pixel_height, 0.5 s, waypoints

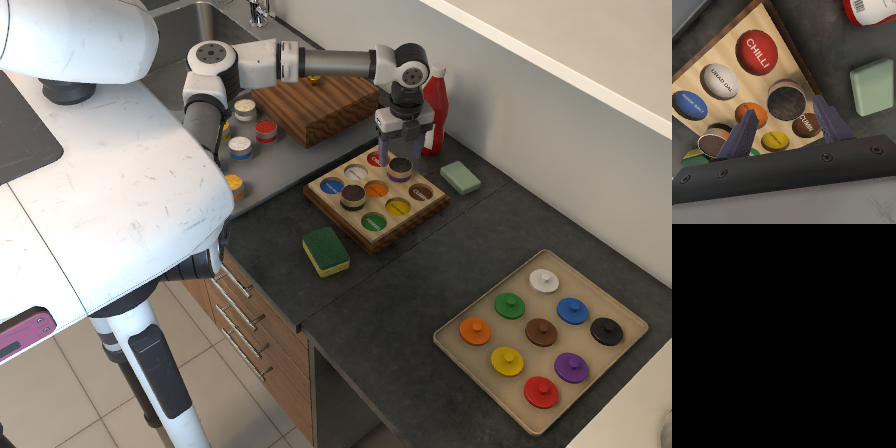R 145 861 964, 0 100 -1, 94 0 33, 68. Base. Camera 951, 1 75 67, 100 -1 0

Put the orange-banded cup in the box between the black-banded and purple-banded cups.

R355148117500513500500
